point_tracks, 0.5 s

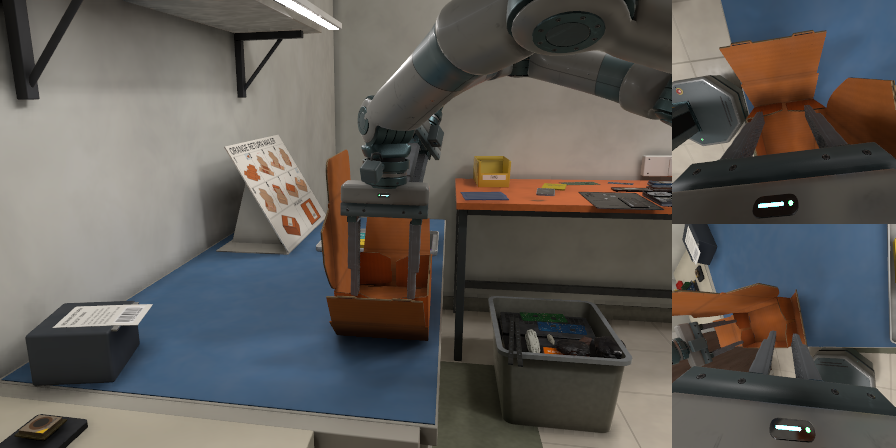R 146 -57 1104, -25 92 -30, 50 39 78, 30. L 74 100 840, 0 97 23, -98 -5 18, 76. Base. Camera 374, -2 -97 -23
0: (417.9, 144.3, 1.140)
1: (401.2, 190.1, 1.084)
2: (410.7, 200.4, 1.123)
10: (383.9, 212.2, 0.813)
11: (351.8, 285.1, 0.849)
12: (412.9, 289.1, 0.832)
base: (0.000, 0.000, 0.000)

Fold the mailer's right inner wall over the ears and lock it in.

0: (414.5, 157.5, 1.197)
1: (400.1, 200.8, 1.137)
2: (401.6, 210.1, 1.182)
10: (382.0, 223.2, 0.816)
11: (350.9, 295.8, 0.852)
12: (412.8, 299.1, 0.834)
base: (0.000, 0.000, 0.001)
